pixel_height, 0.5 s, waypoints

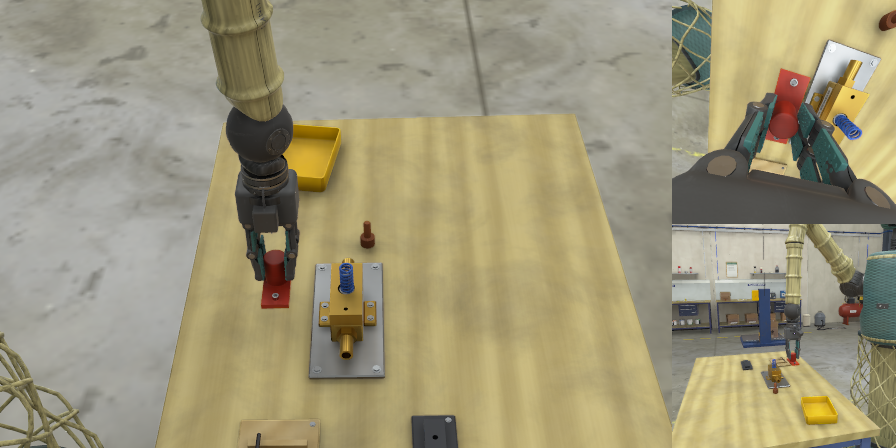R -131 898 979, 0 100 0, 100 0 -3, 31. Base. Camera 1026, -3 65 76, 100 5 0

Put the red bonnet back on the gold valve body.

R336229180500499500489 B500500500
